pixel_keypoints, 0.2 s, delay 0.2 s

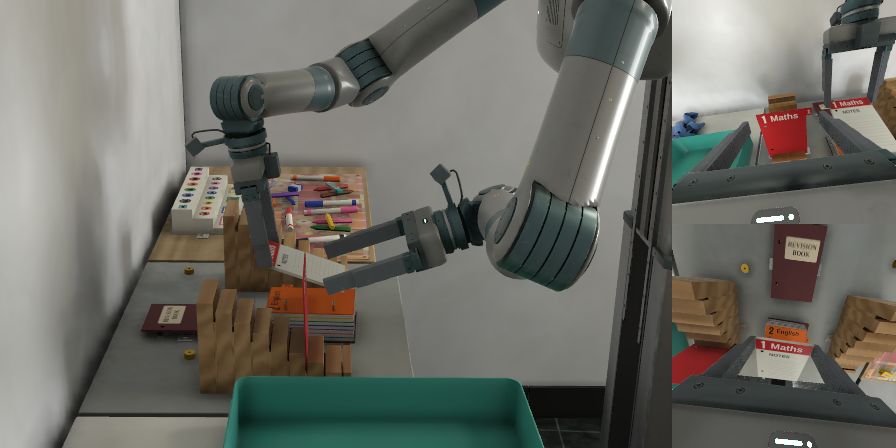R -114 40 1672, 16 93 33, 3 -34 94, 104. L -4 63 1493, -95 30 11, 0 -34 94, 128. Base. Camera 760, 1 -94 -34

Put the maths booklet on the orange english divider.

R409483513439594513445553508 L572525500 B500500500
